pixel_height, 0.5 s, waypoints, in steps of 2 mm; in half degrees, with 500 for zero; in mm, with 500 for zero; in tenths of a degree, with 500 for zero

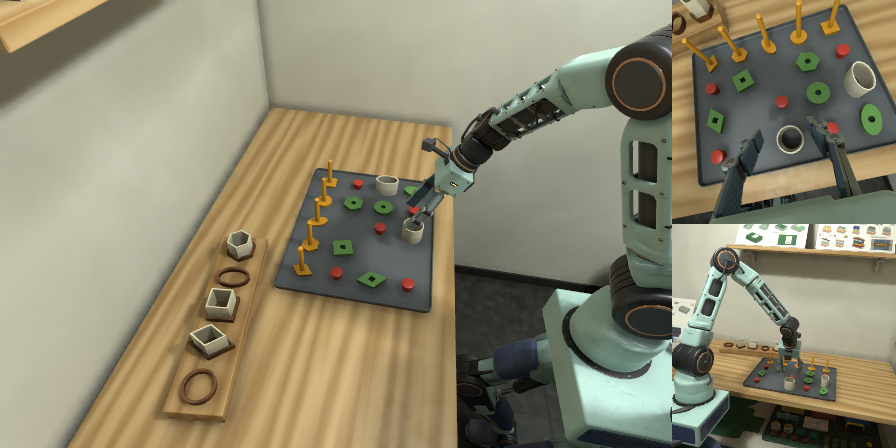R 199 687 722, -45 89 8, 19 1 98, 74. Base. Camera 1606, 1 71 70, 100 -1 0

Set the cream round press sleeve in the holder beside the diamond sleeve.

R416212456500499500500 B500500500
